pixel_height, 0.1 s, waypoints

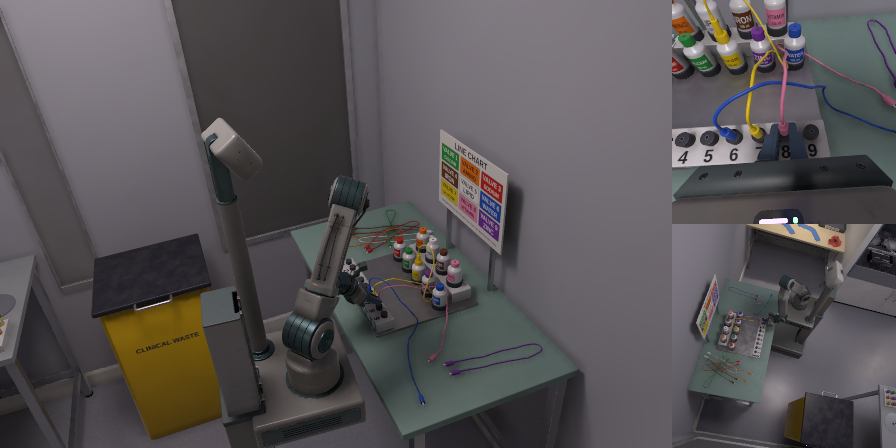R 36 1203 1430, 67 70 25, 35 -1 -94, 12. Base. Camera 1295, -4 53 85, 100 9 0

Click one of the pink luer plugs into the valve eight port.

R375300087500500501488 B500500500
